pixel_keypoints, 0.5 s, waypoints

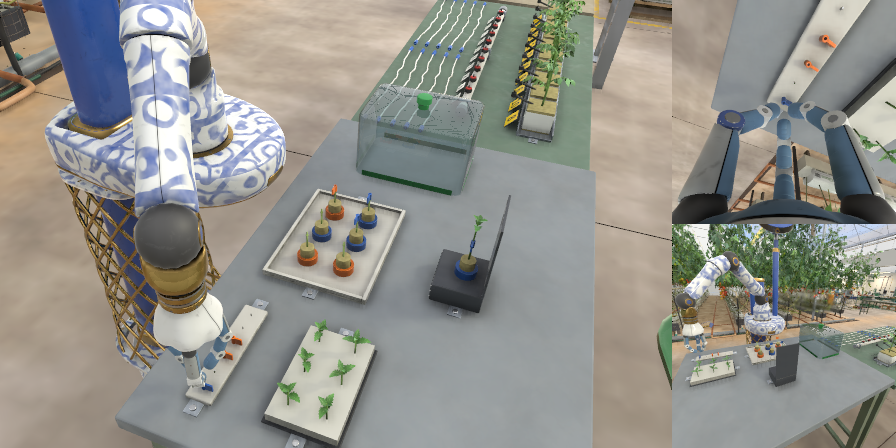R -194 203 769, -3 76 65, 93 25 -25, 12, tips 0 -14 147, 12 7 147, -12 7 147. Base. Camera 719, 3 -76 -65

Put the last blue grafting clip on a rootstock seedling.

R354653531358726526374735528i500500500m500501500 B500500500
